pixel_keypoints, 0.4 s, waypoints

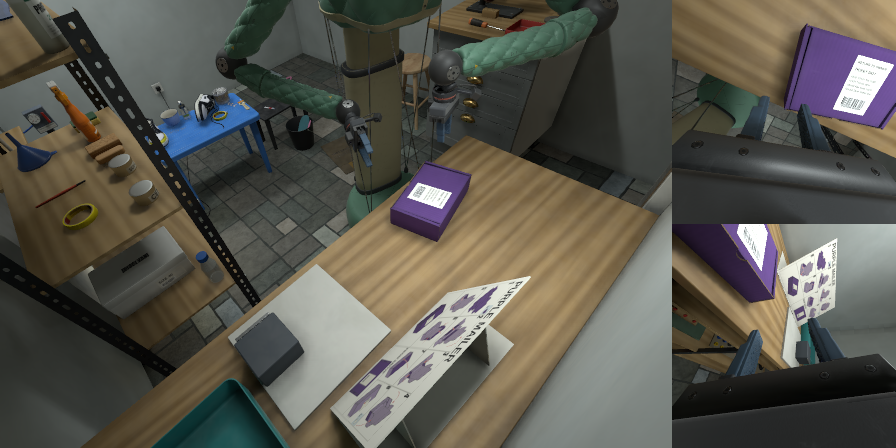R 107 -219 1111, 31 84 -44, -6 -44 -89, 60. L 340 -283 1069, 21 67 71, -56 68 -48, 38. Base. Camera 860, -13 -64 -76

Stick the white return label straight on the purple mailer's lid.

done
